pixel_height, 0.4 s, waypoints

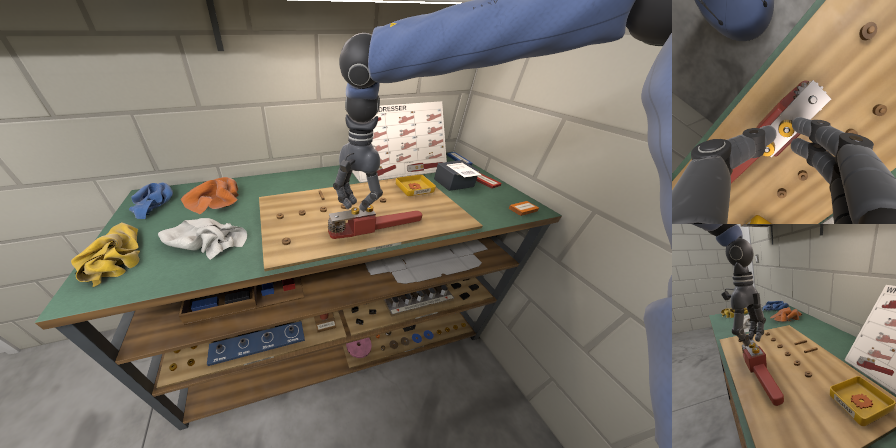R 60 395 625, 0 100 0, -82 0 57, 19, tips 0 -22 176, 15 20 177, -15 20 178. Camera 512, 0 60 80, 100 0 0

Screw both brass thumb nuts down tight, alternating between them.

R358200118501411499503t500499501i500501501m500501500
